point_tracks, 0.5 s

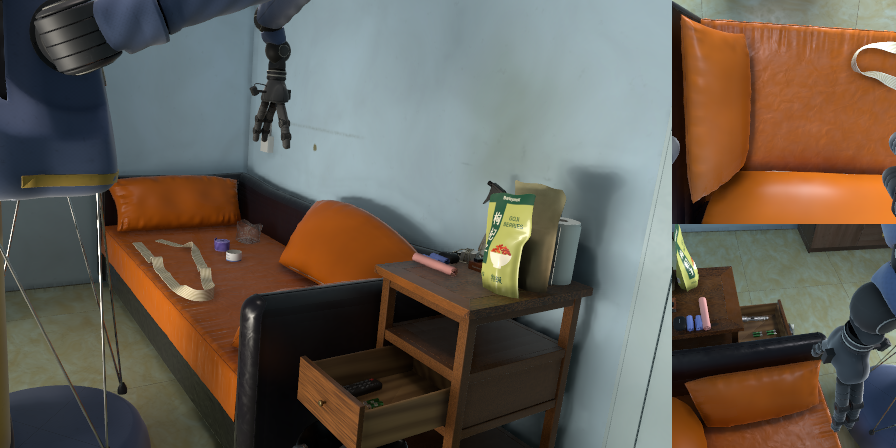R -196 -264 1823, -8 97 22, -53 -23 81, 152, tips 0 -92 177, 15 90 178, -15 90 178. Camera 774, 8 -97 -22
0: (274.2, 98.4, 1.796)
1: (284.8, 141.2, 1.753)
2: (259.9, 134.8, 1.893)
3: (0.000, -0.092, 0.177)
4: (0.015, 0.090, 0.178)
5: (-0.015, 0.090, 0.178)

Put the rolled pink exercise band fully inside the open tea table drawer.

0: (279.0, 101.5, 1.788)
1: (289.5, 144.3, 1.755)
2: (264.8, 138.1, 1.876)
3: (0.000, -0.078, 0.177)
4: (0.015, 0.076, 0.179)
5: (-0.015, 0.076, 0.179)
